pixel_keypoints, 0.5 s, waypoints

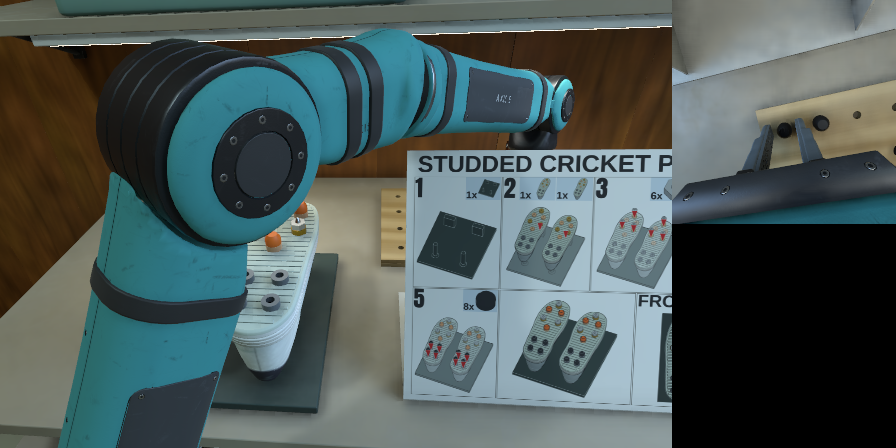R 313 29 732, 2 95 32, -100 -1 10, 31. Base. Camera 478, -5 -83 -55

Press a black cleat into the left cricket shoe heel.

R691423502691527503672527500 B500500500
